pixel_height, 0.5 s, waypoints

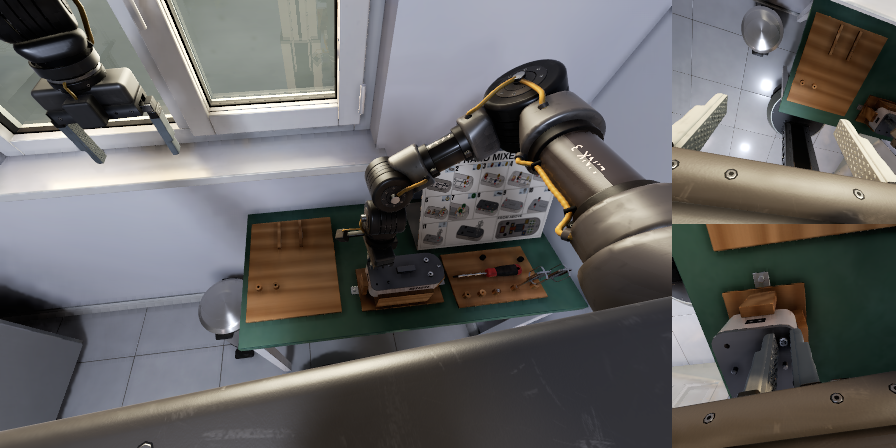R 97 670 322, 0 100 0, -22 0 97, 14. L -334 320 358, 0 100 0, 98 0 18, 110. Base. Camera 801, 0 84 55, 100 0 0

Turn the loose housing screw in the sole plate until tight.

R372260131500383500486 L135149481 B500500500
